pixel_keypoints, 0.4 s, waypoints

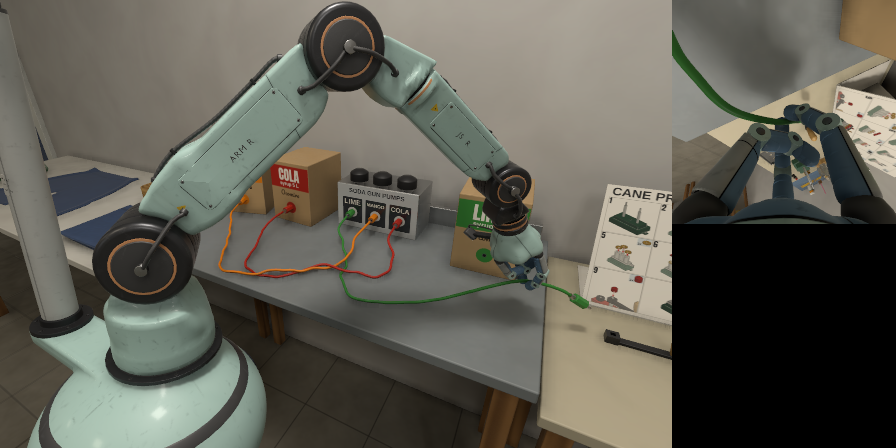R 388 119 734, 42 77 49, 88 -48 0, 16, tips 0 28 102, 8 3 147, -10 3 147. Base. Camera 532, -2 -90 -44

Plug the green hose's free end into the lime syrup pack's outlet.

R674517496680586496689579496t500499498i496499498m504501499 B500500500
